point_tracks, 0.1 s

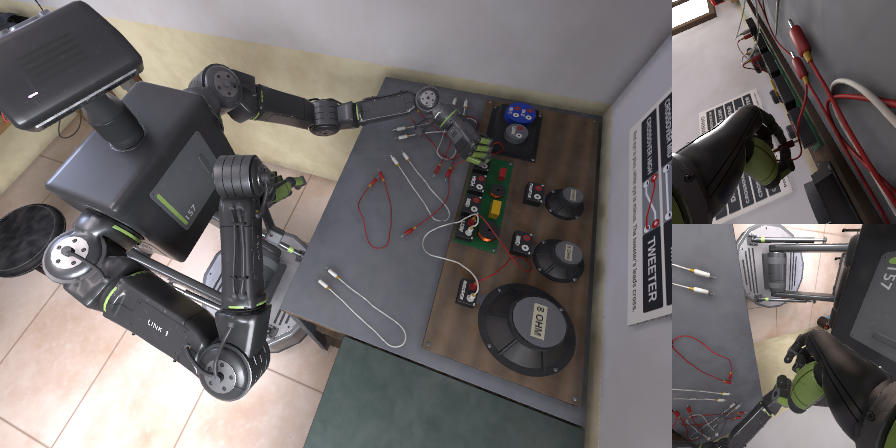R -85 -79 718, 63 -28 73, -65 32 69, 10, tips 17 29 106, 18 65 107, 6 44 74, -10 40 66, -21 39 60. L 422 -194 902, 96 20 19, 10 -89 44, 0, tips 19 -35 106, 19 -56 109, 6 -45 64, -10 -43 57, -22 -41 52. Base. Camera 807, -9 -46 -88
0: (250.5, 199.3, 0.631)
1: (299.7, 183.7, 0.708)
2: (291.7, 189.3, 0.729)
3: (0.017, 0.029, 0.106)
4: (0.018, 0.065, 0.107)
5: (0.006, 0.044, 0.074)
6: (-0.010, 0.040, 0.066)
7: (-0.021, 0.039, 0.060)
10: (451.2, 140.5, 0.880)
11: (490.5, 148.5, 0.907)
12: (491.3, 154.4, 0.898)
13: (0.019, -0.035, 0.106)
14: (0.019, -0.056, 0.109)
15: (0.006, -0.045, 0.064)
16: (-0.010, -0.043, 0.057)
17: (-0.022, -0.041, 0.052)
base: (0.000, 0.000, 0.000)

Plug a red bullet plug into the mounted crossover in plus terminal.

0: (250.6, 199.3, 0.631)
1: (299.8, 183.6, 0.708)
2: (291.7, 189.3, 0.729)
4: (0.018, 0.066, 0.107)
10: (451.1, 141.2, 0.882)
11: (490.4, 149.2, 0.909)
12: (491.1, 155.1, 0.900)
13: (0.019, -0.041, 0.103)
14: (0.020, -0.051, 0.106)
